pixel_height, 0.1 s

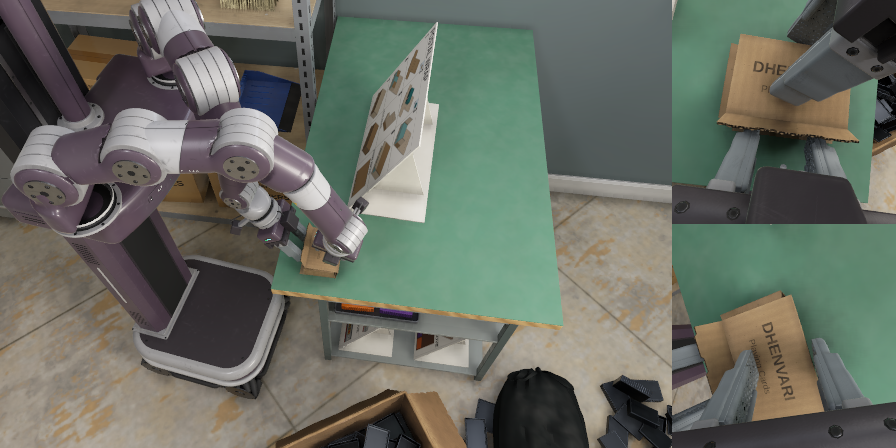R -31 994 608, -14 91 40, 93 26 -27, 51. L -100 1004 623, 51 86 -8, -18 1 -98, 44. Base. Camera 1035, -2 83 56, 100 2 0

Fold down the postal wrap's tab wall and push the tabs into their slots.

R329247038497487490500 L301247025499500503499 B500500500
